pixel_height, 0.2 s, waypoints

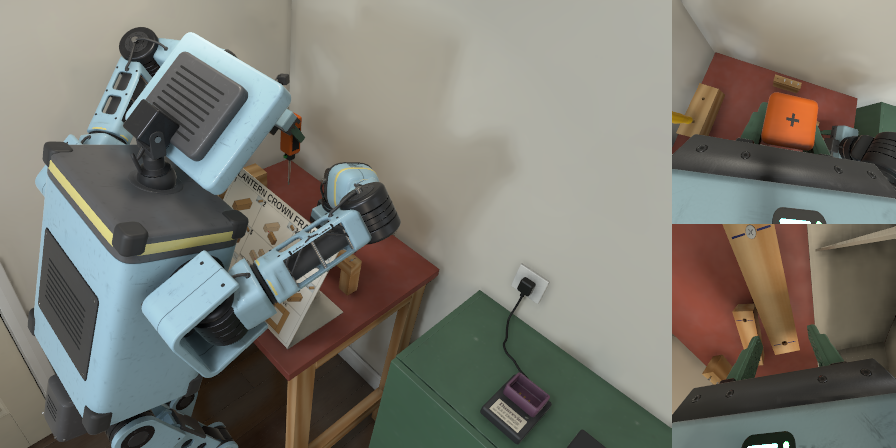R 49 947 1057, -10 99 10, -75 -1 -67, 64. L -57 707 1195, 44 77 46, 73 -1 -68, 42. Base. Camera 1072, 5 65 76, 100 -8 0

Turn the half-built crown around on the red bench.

R324238114500500500500 L292132366500500500490
